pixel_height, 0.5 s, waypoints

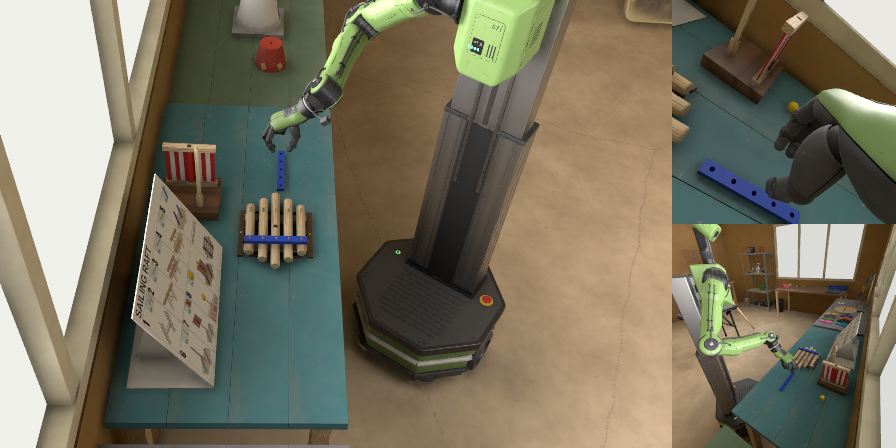R -39 1377 1602, -6 100 0, -100 -6 -5, 31, tips 15 24 124, 23 70 125, 6 70 125, -10 41 66. Base. Camera 1482, 6 72 69, 100 -8 0

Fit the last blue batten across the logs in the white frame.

R280157062500500499501t500500500i500500500m500500500r500500499 B500500500
